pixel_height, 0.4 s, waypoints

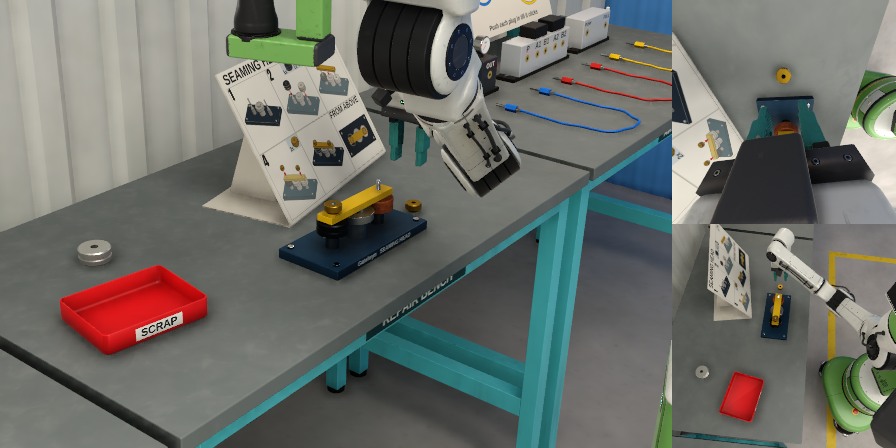R 143 678 1717, 0 100 0, 86 0 -51, 40. Base. Camera 797, 1 43 90, 100 -1 0

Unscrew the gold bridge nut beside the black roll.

R382156139499573500506 B500500500
